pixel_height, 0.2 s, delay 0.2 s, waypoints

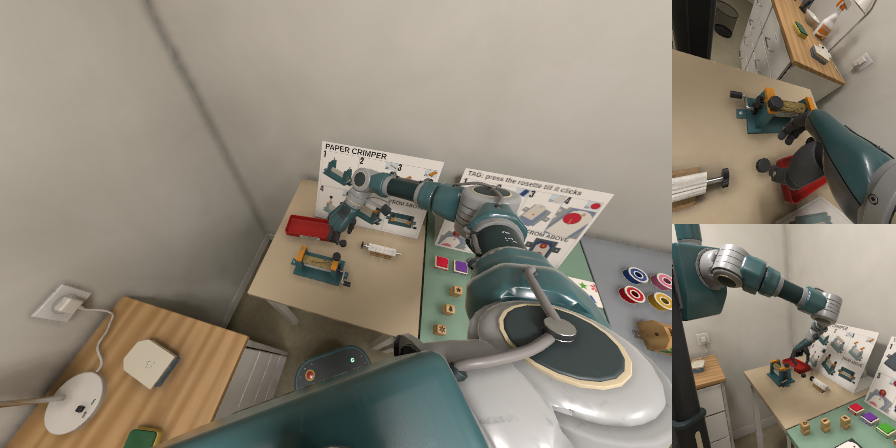R 24 691 391, 1 100 0, -77 1 -64, 42, tips 15 19 124, 24 76 125, 6 75 125, -10 40 66, -21 39 59. Base. Head -17 57. Camera 778, 0 84 54, 100 0 0

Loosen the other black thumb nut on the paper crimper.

R341236118500580501499t500499500i500500500m500500500l501500500 B500500500
